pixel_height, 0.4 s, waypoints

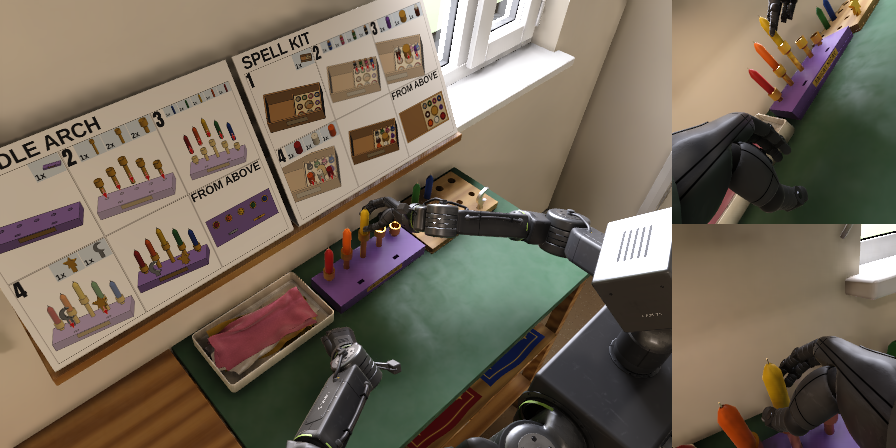R 71 932 910, -80 60 -3, -5 -1 100, 31, tips 13 17 104, 20 62 105, 5 61 105, -8 34 54, -18 32 48. L 19 1022 607, -4 99 16, 23 17 -96, 38, tips 13 -14 105, 18 -64 105, 3 -64 105, -10 -65 102, -23 -67 92. Base. Camera 1091, 0 72 70, 100 0 0

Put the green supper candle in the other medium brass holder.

R366220162500500500501t500499500i500500500m500501500r500500501l500500501 L344354069500500500501t500500500i500500500m500500500r500501500l500500500 B500500500
